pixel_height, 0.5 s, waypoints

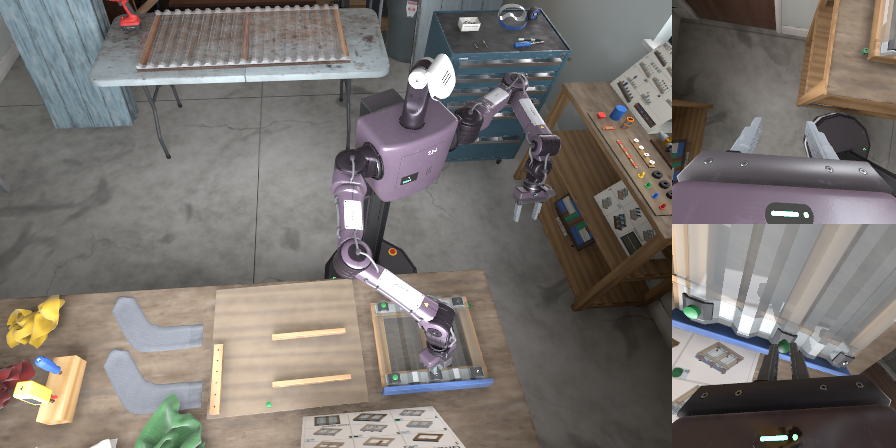R 342 1305 360, 15 97 -21, 82 0 57, 16. L 731 1200 886, 6 93 -37, -99 1 -14, 62. Base. Camera 1404, 1 82 58, 100 -2 0

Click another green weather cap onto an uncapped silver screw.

R437371086500501500484 L525216203500500499500 B500501500
